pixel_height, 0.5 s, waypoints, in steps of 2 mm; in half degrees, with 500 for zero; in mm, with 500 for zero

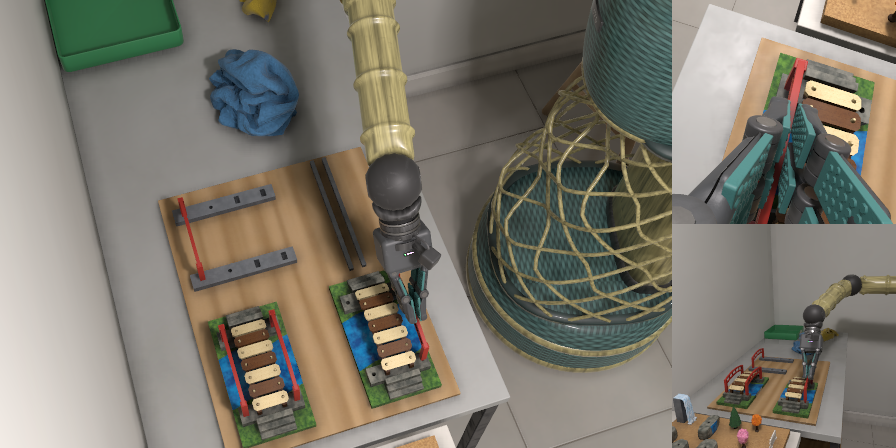R 147 1385 612, 18 84 -52, -95 0 -32, 5. Camera 2299, 1 88 48, 100 -2 0

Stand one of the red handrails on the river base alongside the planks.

R411306454500500500515
